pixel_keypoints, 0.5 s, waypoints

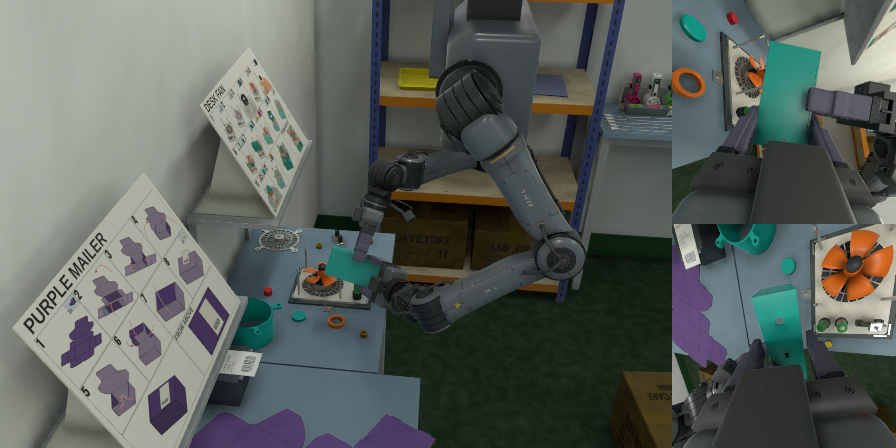R 58 76 1751, -31 94 14, 3 -14 99, 61. L 80 123 1734, -46 -26 85, 31 -94 -12, 69. Base. Camera 1134, 0 -86 -51

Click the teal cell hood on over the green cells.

R535483501520555504520546499 L556597500536549500526595500 B500500500
